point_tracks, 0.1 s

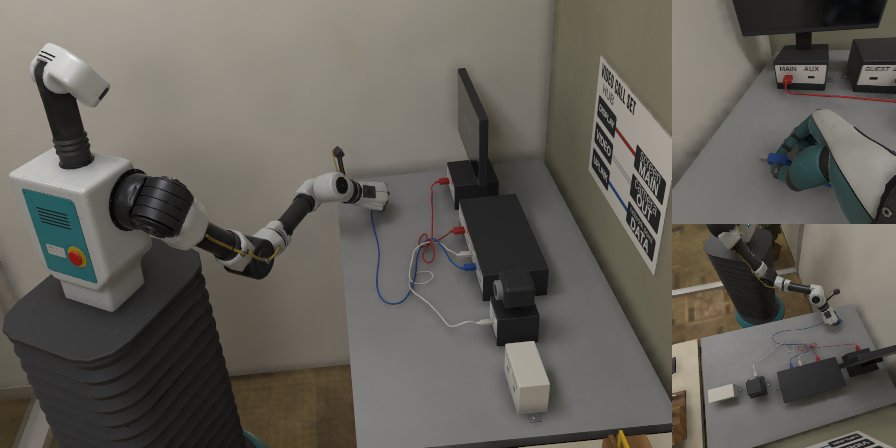R 110 -72 2121, 9 22 97, 99 -7 -8, 3, tips 16 33 125, 16 57 126, 6 45 65, -10 41 58, -22 41 53. Base. Camera 1192, -10 -82 -57
0: (372.7, 185.7, 2.004)
1: (370.4, 197.4, 2.121)
2: (378.5, 196.8, 2.120)
3: (0.016, 0.033, 0.125)
4: (0.016, 0.057, 0.126)
5: (0.006, 0.045, 0.065)
6: (-0.010, 0.041, 0.058)
7: (-0.022, 0.041, 0.053)
base: (0.000, 0.000, 0.000)

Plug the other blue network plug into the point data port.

0: (371.4, 180.9, 1.982)
1: (368.8, 191.7, 2.100)
2: (376.0, 191.6, 2.098)
3: (0.016, 0.039, 0.123)
4: (0.017, 0.052, 0.124)
5: (0.006, 0.044, 0.067)
6: (-0.010, 0.042, 0.059)
7: (-0.021, 0.040, 0.054)
